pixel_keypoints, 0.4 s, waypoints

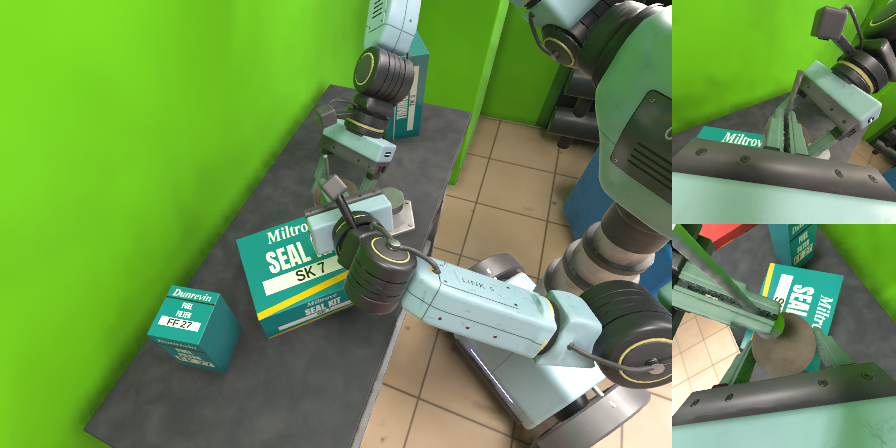R 1 -42 682, -34 86 38, -76 -49 44, 75. L -11 -59 627, -30 -56 78, 94 -30 14, 4. Camera 700, -7 -60 -80

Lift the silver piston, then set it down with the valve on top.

R525360499519478502481444496 L520503516500436513488442514
